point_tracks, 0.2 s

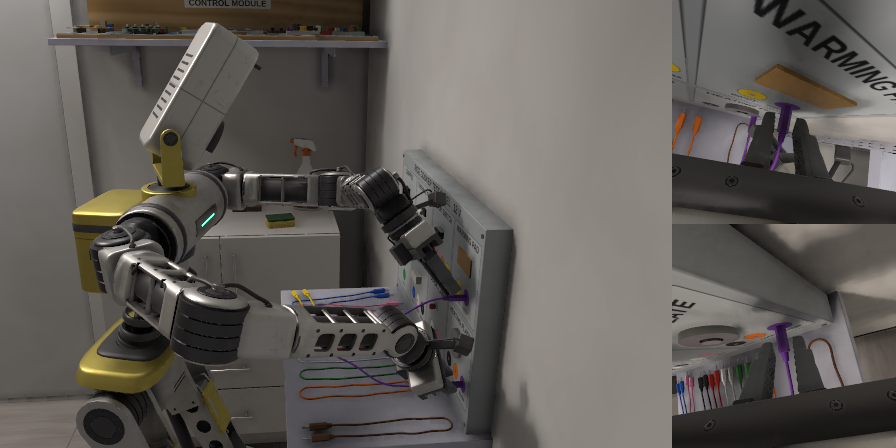R 192 270 1032, 52 53 67, 8 75 -65, 20. L 195 108 1022, 59 80 -3, 10 -11 -99, 20. Base. Camera 685, 1 -95 -32
0: (416.2, 352.7, 0.952)
1: (443.7, 368.6, 1.046)
2: (448.4, 390.1, 1.019)
10: (407.0, 229.6, 1.025)
11: (452.3, 286.0, 1.002)
12: (445.4, 286.1, 1.042)
base: (0.000, 0.000, 0.000)

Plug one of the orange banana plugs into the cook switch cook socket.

0: (397.5, 346.3, 0.934)
1: (424.5, 365.8, 1.028)
2: (428.9, 387.3, 1.001)
10: (395.9, 219.4, 1.025)
11: (440.9, 275.7, 1.004)
12: (434.6, 275.6, 1.044)
